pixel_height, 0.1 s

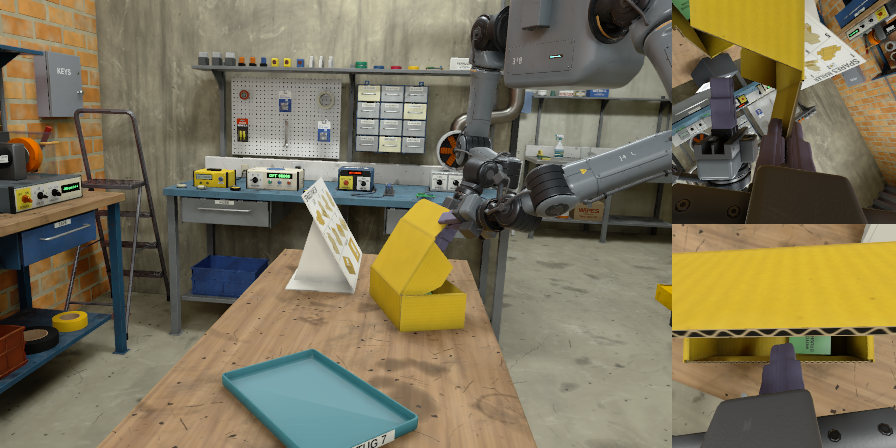R 273 319 1324, -46 87 -17, -36 -1 93, 0. L 259 232 1204, -48 26 84, -73 -65 -22, 6. Base. Camera 482, 1 20 98, 100 -3 0

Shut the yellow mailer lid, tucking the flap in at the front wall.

R438254143499505503501 L446220250500500500494 B500500500
